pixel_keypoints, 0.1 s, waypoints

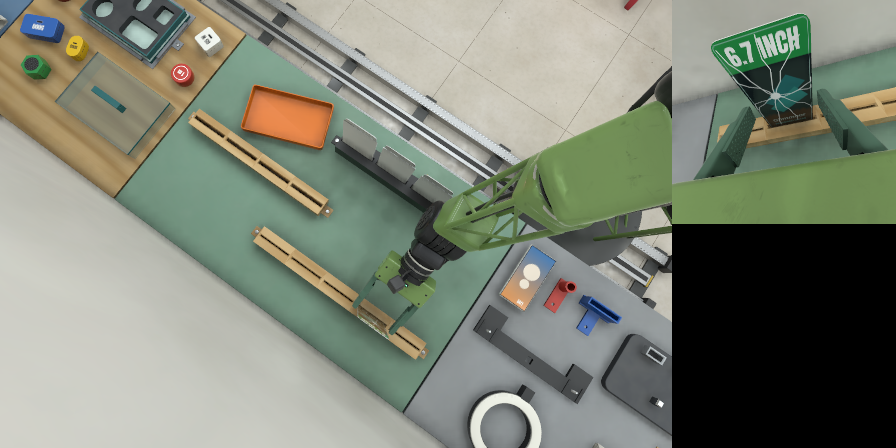R 83 196 816, -51 76 40, -81 -58 7, 83. Base. Camera 1722, 0 -13 -99

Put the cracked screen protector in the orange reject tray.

R568577512556657512517615513 B501500500
